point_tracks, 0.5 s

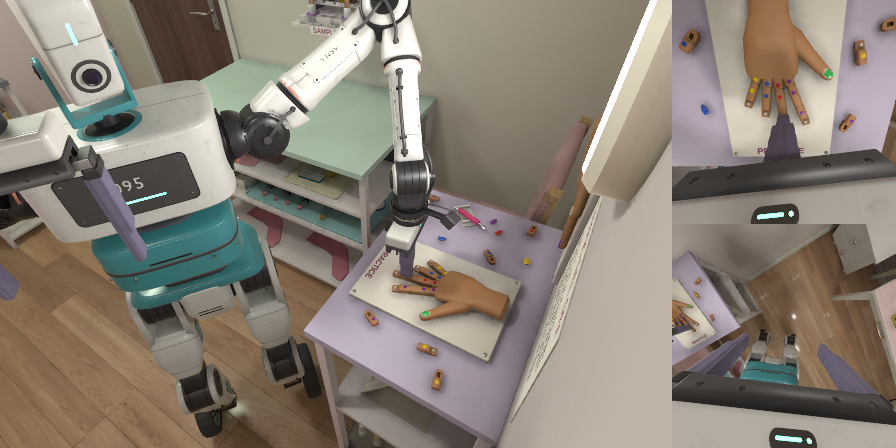R -294 47 447, 9 72 69, -94 28 -18, 128. L 157 104 888, 10 72 69, -45 65 -61, 0. Base. Camera 739, -9 -72 -69
0: (1.7, 180.1, 0.365)
1: (140.4, 245.7, 0.460)
2: (0.5, 285.8, 0.434)
10: (407.1, 231.7, 0.805)
11: (404.1, 272.8, 0.881)
12: (407.2, 266.3, 0.894)
base: (0.000, 0.000, 0.000)

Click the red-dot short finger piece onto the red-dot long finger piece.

0: (3.9, 180.9, 0.365)
1: (142.1, 246.4, 0.460)
2: (2.1, 286.4, 0.434)
10: (407.3, 234.3, 0.810)
11: (404.1, 275.1, 0.887)
12: (407.2, 268.5, 0.899)
base: (0.000, 0.000, -0.001)
